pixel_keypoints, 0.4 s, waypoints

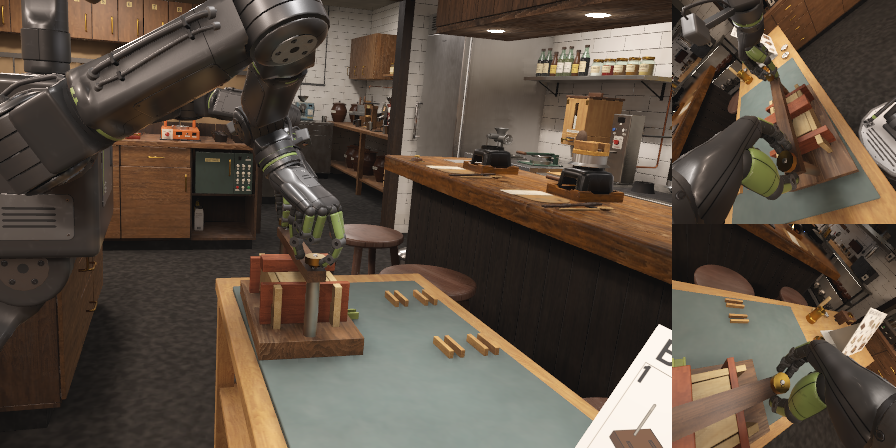R -35 47 893, -7 97 23, 86 18 -47, 34, tips 15 23 124, 24 72 126, 6 71 126, -10 43 56, -22 42 51. L -100 -10 1132, -7 97 23, -41 -24 88, 34, tips 15 -22 124, 24 -70 125, 7 -71 126, -10 -43 56, -22 -41 51. Base. Camera 422, 7 -97 -22

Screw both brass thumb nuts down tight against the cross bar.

R482431498458543480495544517t500500500i500499500m500500499r500499500l500500500 L453401499437487490461495508t500500500i500499500m500499500r500502507l501502506 B500500500
